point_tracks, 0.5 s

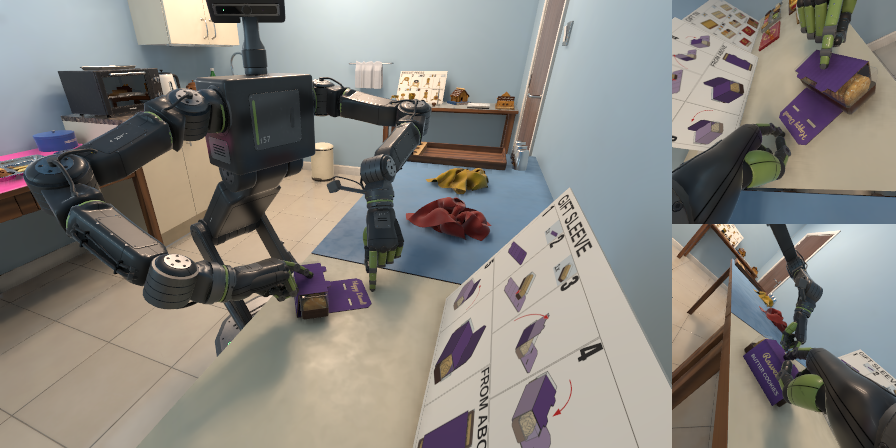R -87 148 644, 49 71 51, 65 -68 33, 0, tips 33 78 94, 29 112 121, 5 40 64, -10 37 59, -22 37 55. L 88 101 776, 1 85 53, -5 -52 85, 0, tips 33 -78 95, 29 -110 121, 6 -40 64, -10 -38 59, -22 -38 55. Base. Camera 1232, -2 -89 -45
0: (250.0, 259.6, 0.584)
1: (285.3, 305.0, 0.641)
2: (292.6, 297.0, 0.648)
3: (0.033, 0.078, 0.094)
4: (0.029, 0.112, 0.121)
5: (0.005, 0.040, 0.064)
6: (-0.010, 0.037, 0.059)
7: (-0.022, 0.037, 0.055)
10: (376.1, 222.5, 0.713)
11: (372.9, 264.4, 0.784)
12: (374.2, 269.9, 0.767)
13: (0.033, -0.078, 0.095)
14: (0.029, -0.110, 0.121)
15: (0.006, -0.040, 0.064)
16: (-0.010, -0.038, 0.059)
17: (-0.022, -0.038, 0.055)
base: (0.000, 0.000, 0.000)

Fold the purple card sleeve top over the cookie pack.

0: (247.4, 262.4, 0.586)
1: (281.8, 308.2, 0.643)
2: (289.2, 300.3, 0.650)
3: (0.034, 0.078, 0.095)
4: (0.031, 0.098, 0.124)
5: (0.005, 0.041, 0.064)
7: (-0.021, 0.037, 0.055)
10: (376.1, 223.2, 0.713)
11: (372.8, 264.7, 0.785)
12: (374.1, 270.3, 0.768)
13: (0.033, -0.078, 0.094)
14: (0.029, -0.109, 0.121)
15: (0.006, -0.040, 0.063)
